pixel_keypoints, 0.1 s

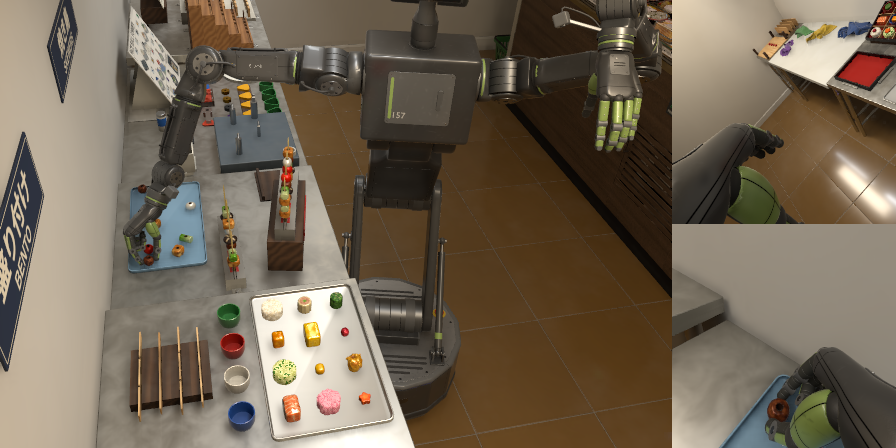R -486 88 1677, 16 95 29, -89 26 -38, 12, tips 15 26 125, 15 63 126, 6 43 74, -10 40 66, -22 39 60. L 483 -180 1217, -3 78 63, 5 -63 78, 96, tips 15 12 123, 21 -106 124, 4 -106 125, -13 -107 122, -28 -104 102. Base. Camera 1161, 3 -78 -63

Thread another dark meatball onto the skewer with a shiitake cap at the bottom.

R300483500316548499308551502t500507498i501494498m500500497r500500497l501500498 L775266500 B500500500
